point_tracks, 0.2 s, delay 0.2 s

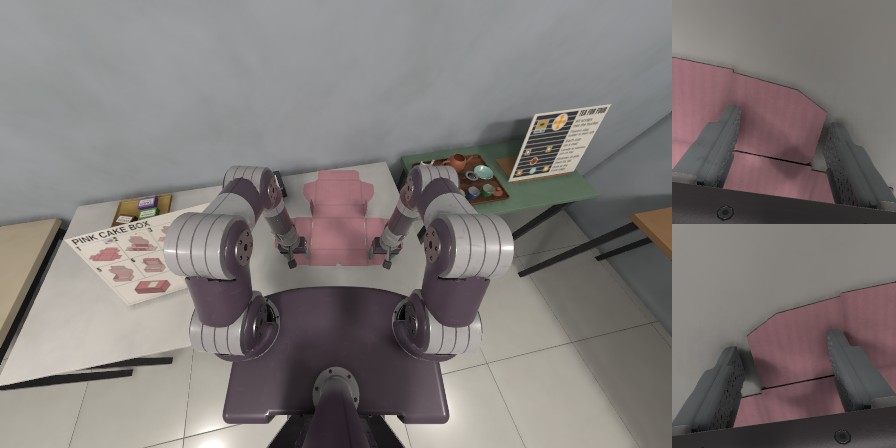R 179 129 907, -7 50 86, -100 -4 -5, 68. L -152 127 908, 7 50 86, -100 3 6, 68. Base. Head 0 60. Camera 865, 0 -50 -87
0: (387.0, 242.1, 0.804)
1: (389.8, 255.1, 0.910)
2: (368.4, 254.4, 0.905)
10: (290.2, 241.6, 0.805)
11: (286.7, 254.5, 0.911)
12: (308.2, 254.0, 0.905)
base: (0.000, 0.000, 0.000)
head: (0.000, 1.046)

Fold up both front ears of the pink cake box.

0: (387.0, 242.9, 0.809)
1: (389.9, 255.9, 0.916)
2: (367.8, 255.1, 0.910)
10: (289.6, 242.2, 0.807)
11: (286.4, 255.3, 0.914)
12: (308.0, 254.7, 0.907)
